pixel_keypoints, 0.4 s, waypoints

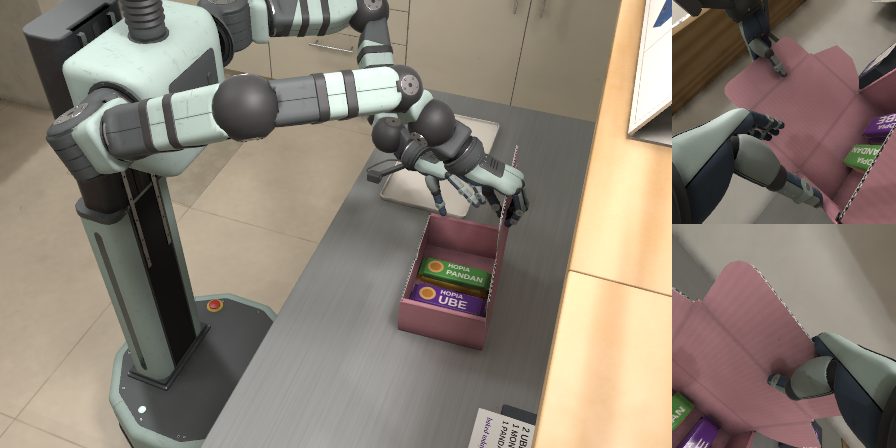R 269 -19 1067, 20 75 63, 93 6 -37, 0, tips 14 35 104, 17 47 106, 3 48 105, -11 48 103. L 230 -33 1238, 49 86 11, -49 17 85, 81, tips 12 11 103, 18 -89 104, 3 -89 105, -11 -91 103. Base. Camera 1779, -1 -72 -69

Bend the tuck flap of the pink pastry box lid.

R663390500658480501673482500t500504499i500497499m500500500r500500500 L591392502t500500500i500500500m500500500r500501500 B500500500
